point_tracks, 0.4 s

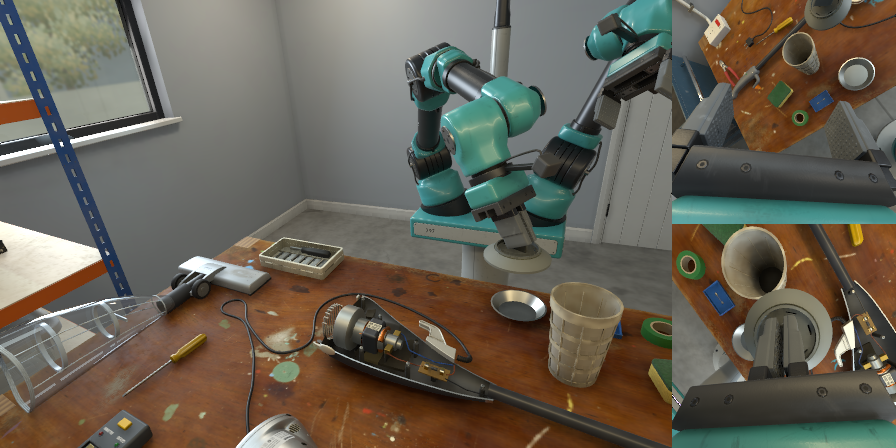R 292 22 595, 40 92 -3, -80 33 -50, 5. L 486 -194 609, -40 89 -24, -21 17 96, 94. Camera 540, -11 -90 -41
0: (487.4, 168.1, 0.599)
1: (522.7, 234.2, 0.601)
2: (514.2, 239.7, 0.589)
10: (647.9, 47.0, 0.638)
11: (602.1, 119.2, 0.664)
12: (671.1, 85.6, 0.554)

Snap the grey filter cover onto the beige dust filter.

0: (510.9, 168.4, 0.584)
1: (546.3, 236.9, 0.584)
2: (539.3, 241.4, 0.574)
10: (647.9, 47.0, 0.638)
11: (602.0, 119.3, 0.664)
12: (671.0, 85.7, 0.554)
